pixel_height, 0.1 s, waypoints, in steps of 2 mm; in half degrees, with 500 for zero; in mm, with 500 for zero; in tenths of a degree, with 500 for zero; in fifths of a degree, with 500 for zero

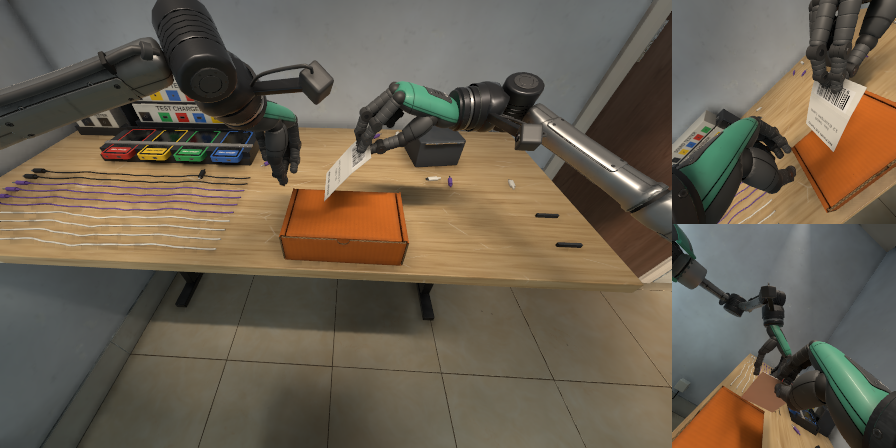R 47 201 373, -74 67 -4, -67 -74 -1, 0, tips 15 40 123, 23 51 125, 6 52 124, -10 43 56, -22 42 51. L -82 246 369, 1 100 2, -20 3 -98, 19, tips 15 -30 124, 21 -64 125, 4 -64 125, -13 -64 122, -28 -67 109. Base. Head 0 31. Camera 1196, 0 71 71, 100 0 0

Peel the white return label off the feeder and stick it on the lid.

R361158488500498510500t501508497i499494497m500497499r500500500l501499501 L286170475500500500499t500500500i500500500m500499500r500500500l500500500 B500500500 E501502
